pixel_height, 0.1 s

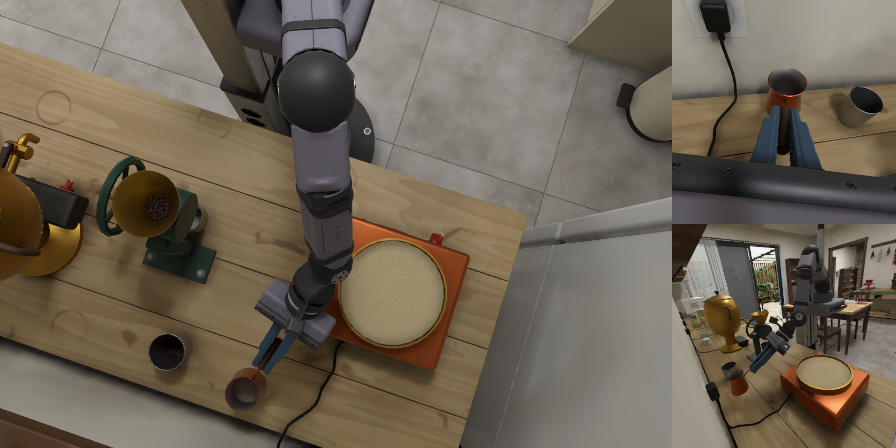R -134 975 -167, -45 59 -67, -83 0 57, 13. Camera 1104, 0 100 9, 100 0 0

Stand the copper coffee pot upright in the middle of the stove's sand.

R263362135499500500487
